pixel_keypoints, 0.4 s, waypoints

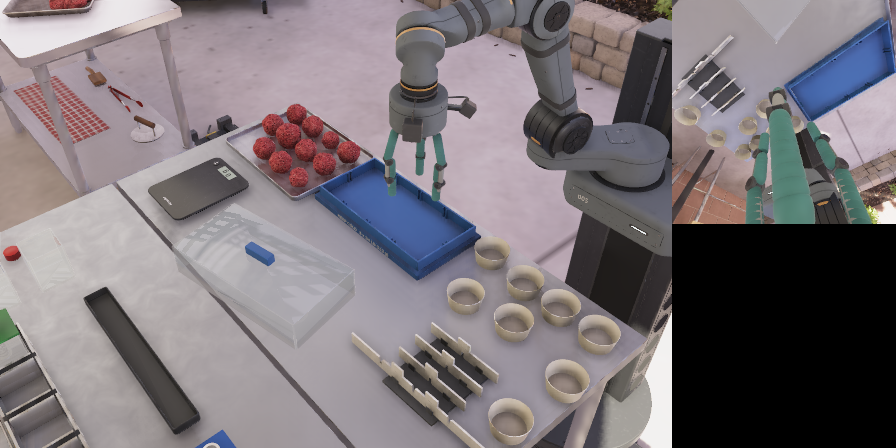R 151 -75 1288, 5 74 67, -72 -43 54, 79. Base. Camera 1092, -5 -75 -66

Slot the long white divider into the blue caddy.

R574474466584555481561543455
